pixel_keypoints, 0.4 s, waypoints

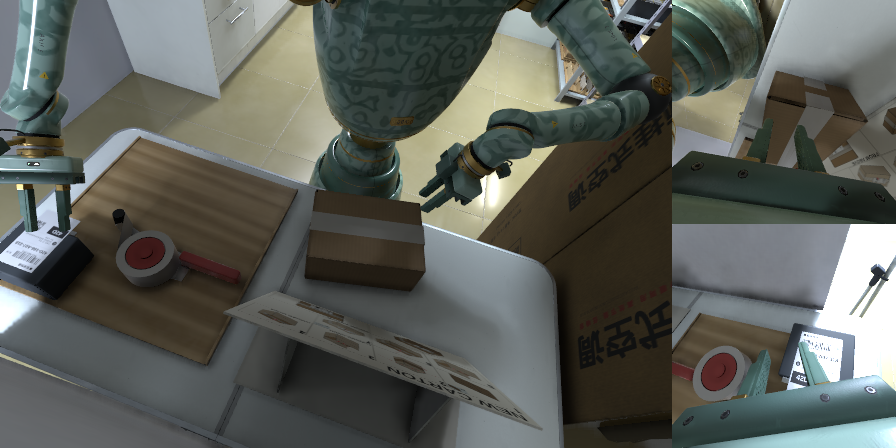R -515 1 628, -2 99 15, -97 1 -23, 40. L 193 -52 748, -48 47 74, -5 82 -56, 31. Base. Camera 723, 12 -56 -82

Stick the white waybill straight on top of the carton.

R188374534224468545183476514 L632412499590476500588448499 B500500500
